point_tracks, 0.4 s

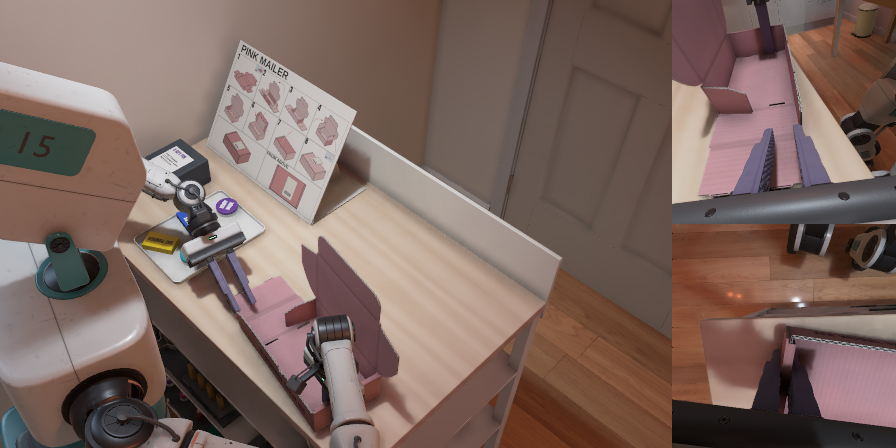R -5 365 1403, 0 71 71, -55 -59 59, 9. L -198 168 1571, 46 88 -9, -83 40 -39, 27. Base. Camera 1274, 0 -70 -71
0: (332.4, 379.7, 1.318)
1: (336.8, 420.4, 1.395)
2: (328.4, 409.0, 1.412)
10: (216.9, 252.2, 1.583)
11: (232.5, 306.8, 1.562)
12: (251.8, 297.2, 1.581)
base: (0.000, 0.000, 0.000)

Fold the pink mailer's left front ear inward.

0: (332.4, 379.8, 1.318)
1: (336.5, 420.0, 1.395)
2: (328.7, 409.4, 1.411)
10: (204.2, 274.7, 1.559)
11: (225.9, 327.0, 1.535)
12: (234.4, 322.8, 1.543)
